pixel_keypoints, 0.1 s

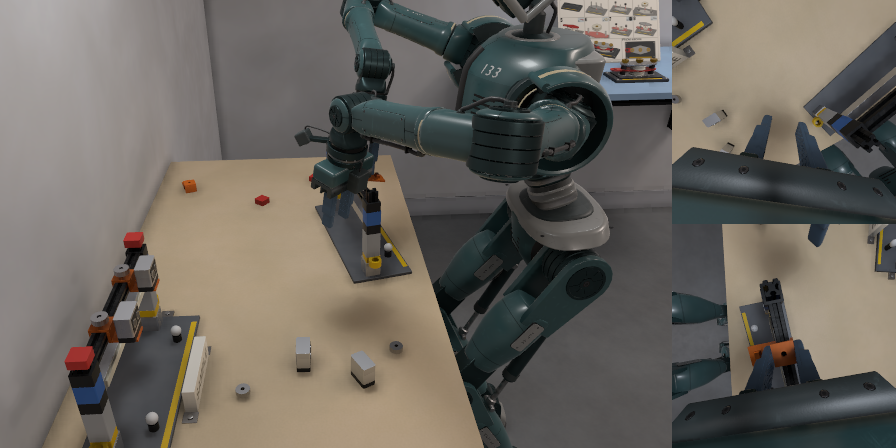R 53 -115 1227, -10 97 23, -95 -2 -31, 28. L 0 -16 1086, -13 79 60, 66 -39 65, 34. Base. Camera 734, -1 -86 -51

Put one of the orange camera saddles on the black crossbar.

R531331504529419500521418507
